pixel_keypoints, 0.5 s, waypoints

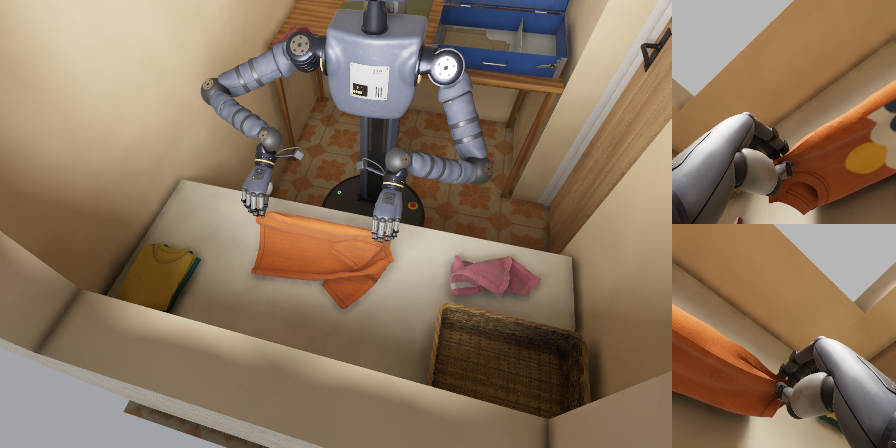R -225 -38 1218, -5 83 56, -28 53 -80, 0, tips 17 47 120, 21 61 126, 4 57 124, -13 54 122, -27 56 109. L 122 32 1145, -6 82 57, 28 -53 80, 0, tips 16 -45 122, 20 -60 125, 4 -57 125, -12 -53 122, -28 -55 109. Base. Camera 1110, -6 -56 -82

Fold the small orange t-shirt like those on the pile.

R436423561438470558435474558t502521488i499481493m501493497r500501500l500500500 L550455565545502561544507562t502477488i500519493m500508496r500500500l500500500 B500500500
